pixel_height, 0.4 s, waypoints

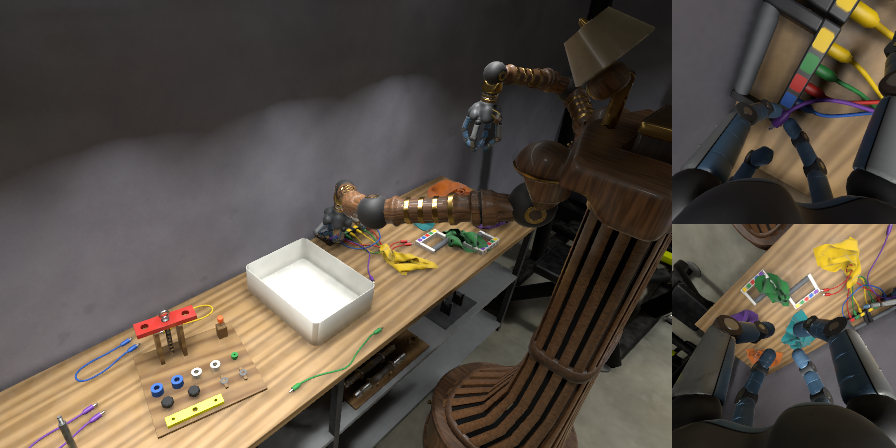R 600 684 1682, 0 100 0, -79 -1 62, 44, tips 0 -32 178, 31 0 179, 0 31 178, -32 0 179. L 47 1129 1641, -12 97 21, 89 1 46, 163, tips 0 148 155, 18 0 180, 0 -34 132, -12 0 175. Base. Camera 1170, 3 54 84, 100 -5 0

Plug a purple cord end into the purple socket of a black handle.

R477144486500501499501t500500500i500500500m500500500r500500500 L332237036499500500501t500500500i486497496m500500500r495500502 B500501500
